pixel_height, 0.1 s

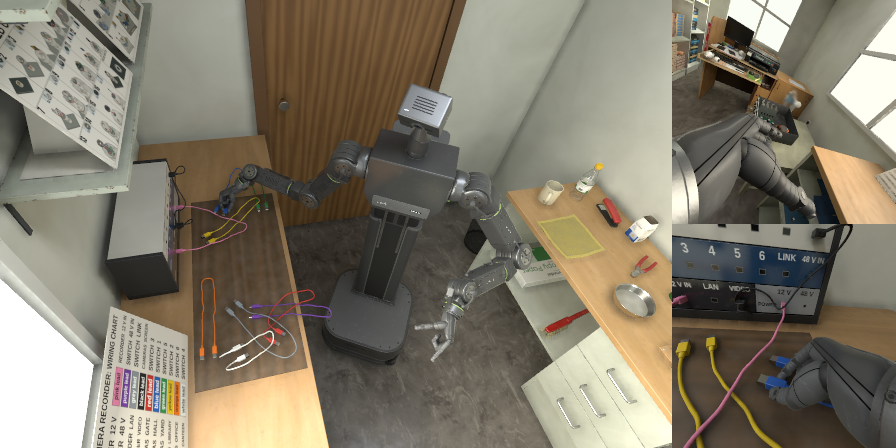R -379 1266 1132, -9 82 -57, -99 -2 13, 3, tips 13 28 105, 13 51 105, 5 37 57, -9 34 51, -18 33 46. L 351 1081 475, -87 37 -32, -38 -11 92, 61, tips 13 11 103, 13 -88 104, 5 -37 62, -8 -34 56, -18 -32 50. Base. Camera 1282, 6 76 65, 100 -8 0

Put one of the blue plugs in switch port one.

R225208019500500500497t500511496i501489496m500501498r500501498l500501499 L425342201500500500499t500500500i500499500m500500500r500500500l500500500 B500500500
